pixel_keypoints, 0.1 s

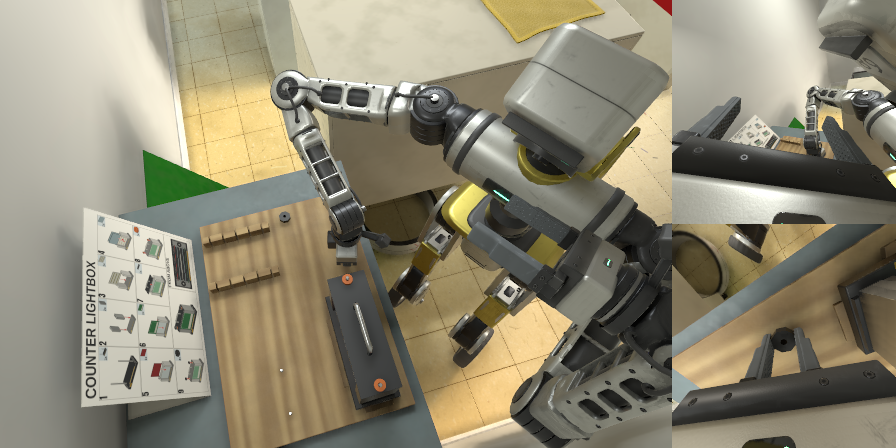R 28 80 1040, 3 46 89, -2 89 -46, 28. L 186 -4 464, -72 -58 39, 62 -28 73, 110. Base. Camera 1845, -3 -46 -89

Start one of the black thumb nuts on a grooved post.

R510505458510527461511548465 L766594500 B500500500
